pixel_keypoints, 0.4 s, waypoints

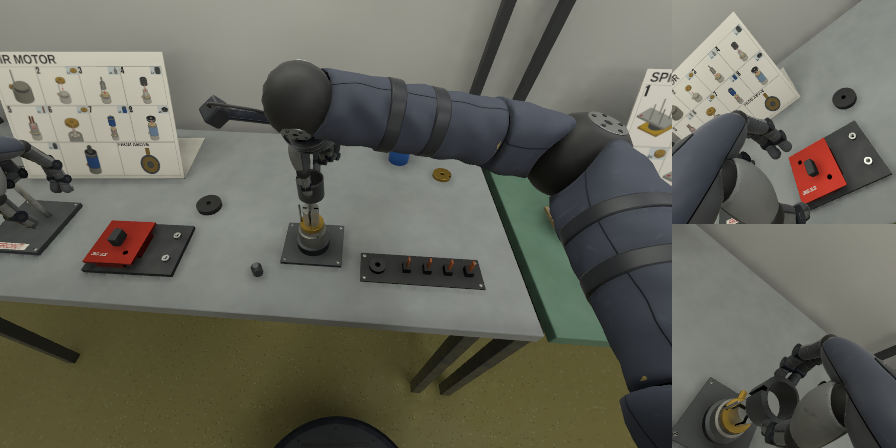R -46 -80 513, 0 64 77, 7 -77 64, 42, tips 15 18 124, 24 76 126, 6 76 125, -10 42 56, -22 42 51. L -432 -33 435, 1 64 76, 1 76 -64, 56, tips 15 -11 124, 24 -82 126, 7 -82 125, -10 -41 66, -21 -39 59. Base. Head 0 50. Camera 534, 0 -64 -76

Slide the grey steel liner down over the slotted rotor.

R466353529470457532473431513t501516497i498491499m500492498r500499501l500500500 L138358500t500500500i500500500m500500500r500500500l500500500 B500500500
